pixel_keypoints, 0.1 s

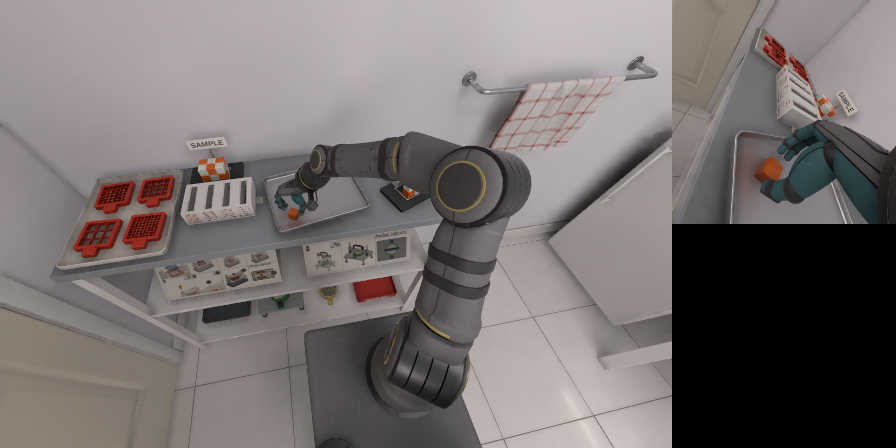R -119 -40 720, 0 60 80, -93 -29 22, 38, tips 13 14 104, 18 64 105, 3 65 105. Base. Camera 596, 0 -59 -81

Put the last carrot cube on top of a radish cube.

R450434516467486513446476515t500500500i500500500m500500500 B500500500
